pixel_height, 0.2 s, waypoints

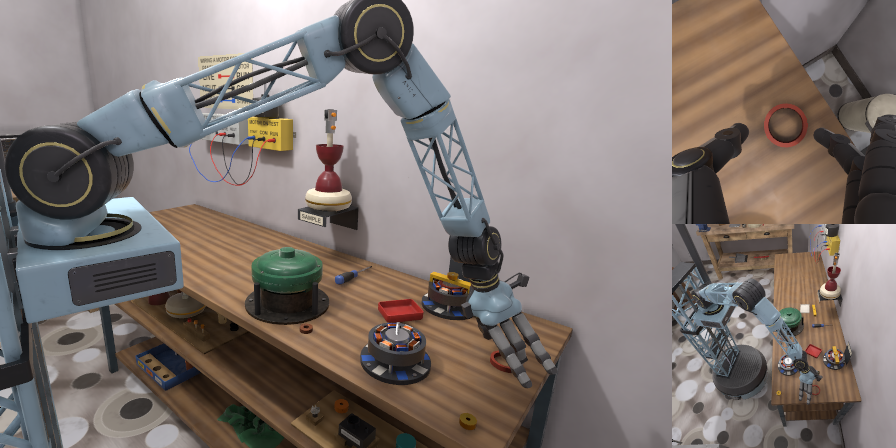R 404 534 827, 38 92 9, 24 0 -97, 88, tips 0 -60 176, 30 120 161, 0 51 178, -30 120 161. Base. Camera 583, 1 29 96, 100 -3 0

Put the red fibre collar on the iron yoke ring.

R505346044500501500497t500505500i500505495m500502500r500505496 B500500500
